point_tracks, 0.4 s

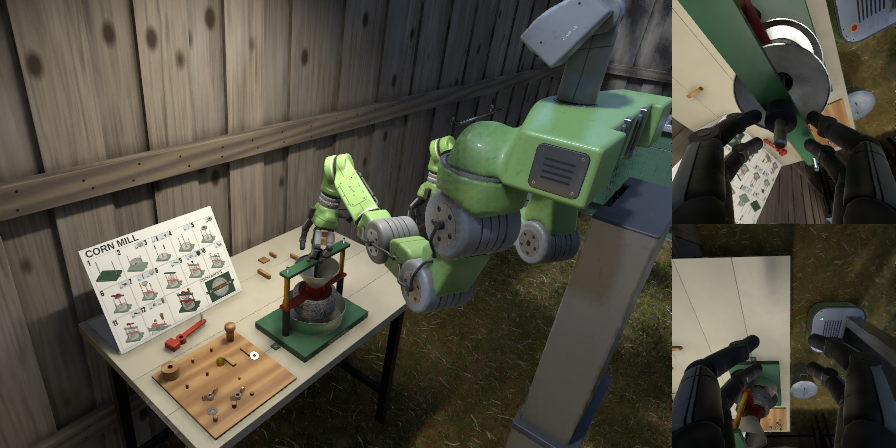R 290 6 1518, -16 92 36, 76 35 -55, 53, tips 18 -35 146, 18 35 146, -18 35 146, -18 -35 146. L -67 80 1321, -31 89 35, 33 44 -83, 49, tips 19 33 147, 18 -33 147, -18 -33 147, -18 33 146. Base. Camera 932, 7 -89 -46
0: (433.0, 190.1, 1.475)
1: (414.6, 221.1, 1.539)
2: (434.0, 229.0, 1.498)
3: (0.018, -0.035, 0.146)
4: (0.018, 0.035, 0.146)
5: (-0.018, 0.035, 0.146)
6: (-0.018, -0.035, 0.146)
10: (323.9, 213.3, 1.280)
11: (314.8, 257.3, 1.292)
12: (307.7, 245.2, 1.350)
13: (0.019, 0.033, 0.147)
14: (0.018, -0.033, 0.147)
15: (-0.018, -0.033, 0.147)
16: (-0.018, 0.033, 0.146)
base: (0.000, 0.000, 0.000)

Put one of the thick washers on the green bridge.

0: (433.0, 190.1, 1.476)
1: (414.5, 221.0, 1.539)
2: (434.1, 229.0, 1.498)
3: (0.018, -0.035, 0.147)
10: (324.7, 201.9, 1.264)
11: (315.5, 246.6, 1.277)
12: (308.2, 234.8, 1.335)
